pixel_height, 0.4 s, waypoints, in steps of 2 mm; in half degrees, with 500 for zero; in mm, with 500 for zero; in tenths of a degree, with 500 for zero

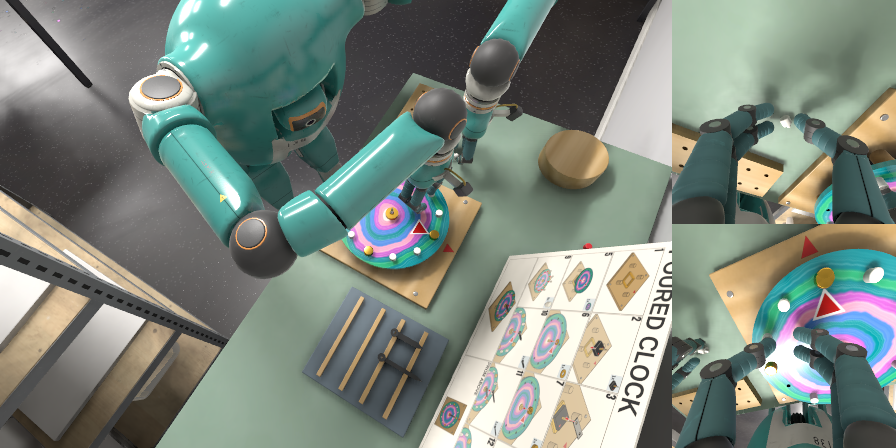R 106 677 369, 2 100 2, -74 3 -67, 18, tips 0 -17 144, 12 18 147, -12 18 146. L 198 719 496, -3 100 0, -9 -1 -100, 22, tips 0 20 146, 12 -19 147, -12 -19 147. Base. Camera 1594, -9 90 42, 100 10 0

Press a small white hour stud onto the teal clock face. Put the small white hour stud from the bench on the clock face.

R423199449500500501504t500495502i500501500m500500500 L459152433500502500499t500499500i500500500m500501499
